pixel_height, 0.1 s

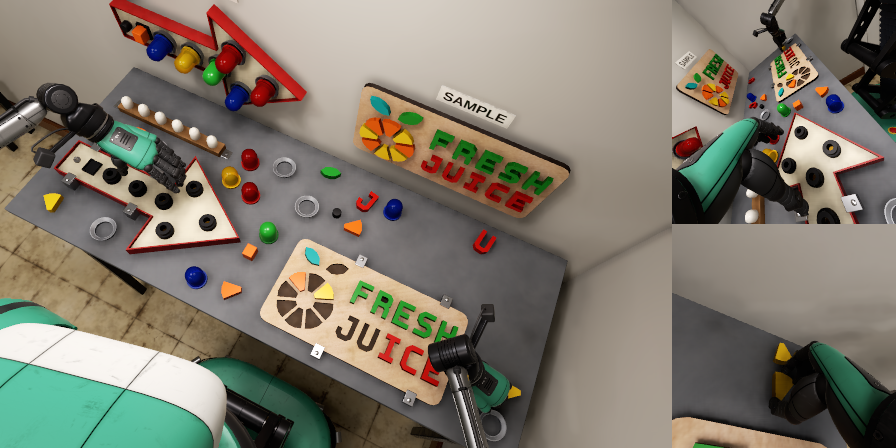R 364 941 77, 12 98 13, 80 -3 -59, 23, tips 16 20 124, 16 73 125, 6 44 73, -10 41 65, -21 39 58. L -332 813 454, 1 100 1, -96 1 27, 96, tips 15 12 123, 21 -106 124, 4 -106 125, -13 -107 122, -28 -104 102. Base. Camera 960, 6 91 41, 100 -7 0

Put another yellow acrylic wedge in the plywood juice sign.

R480378019500500500484t501519496i502482496m500500497r500500497l501500497 L149178146 B500500500
